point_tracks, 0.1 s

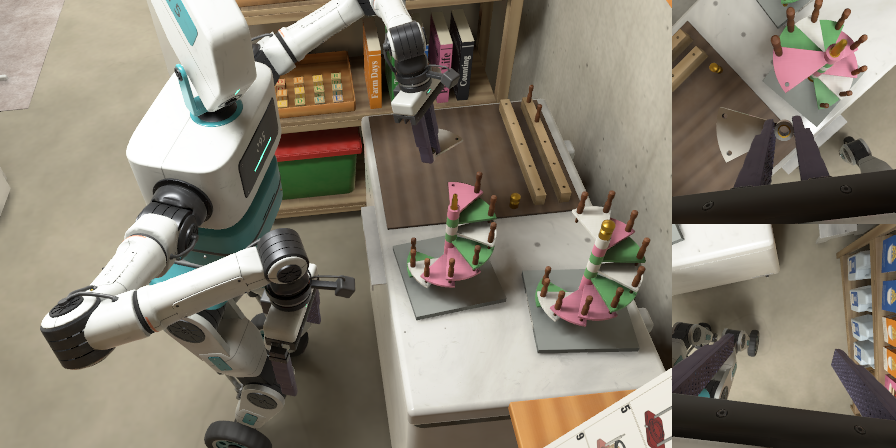R -57 213 1136, 6 65 75, -26 74 -62, 128. L 195 -149 1410, 26 71 65, -50 67 -54, 23. Base. Camera 1248, -6 -65 -76
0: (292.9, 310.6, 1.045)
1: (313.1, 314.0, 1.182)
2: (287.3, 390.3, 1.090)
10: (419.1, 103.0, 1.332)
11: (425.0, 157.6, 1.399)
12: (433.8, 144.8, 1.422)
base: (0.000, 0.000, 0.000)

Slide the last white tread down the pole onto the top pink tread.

0: (292.8, 310.7, 1.045)
1: (313.0, 314.0, 1.182)
2: (287.3, 390.4, 1.090)
10: (426.3, 111.7, 1.286)
11: (437.0, 164.1, 1.358)
12: (439.5, 152.5, 1.379)
